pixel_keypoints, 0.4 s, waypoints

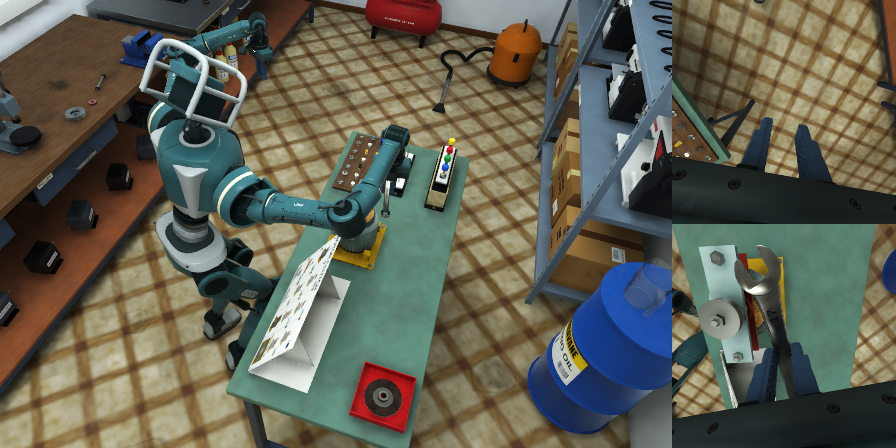R 163 -110 1499, -4 65 76, 99 13 -6, 17. L -294 -593 1885, -5 65 75, -58 -63 51, 27. Base. Camera 2150, 4 -65 -76

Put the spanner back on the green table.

R556404500547445499553448500 L423234500423272500429280500 B499497512
